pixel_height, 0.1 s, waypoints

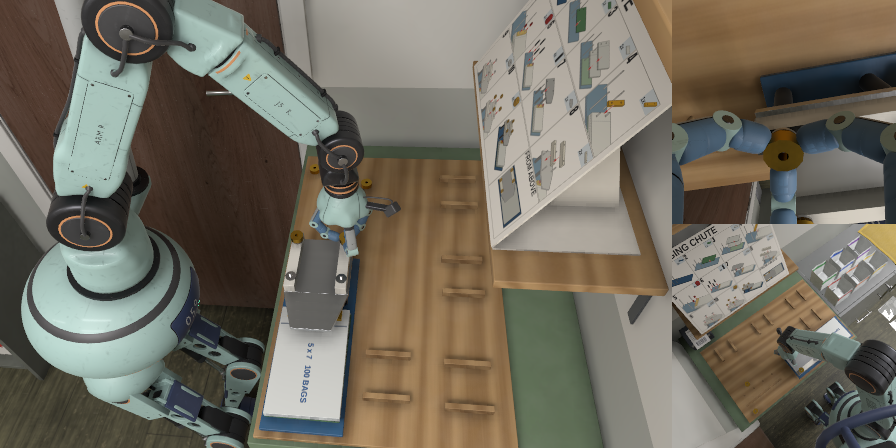R -33 834 666, 0 100 0, -72 0 -69, 20, tips 0 -18 133, 15 9 132, -16 8 132. Base. Camera 932, -5 76 65, 100 6 0

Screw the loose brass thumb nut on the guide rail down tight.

R345240099500539500485t500501500i499499500m502499500 B501500500
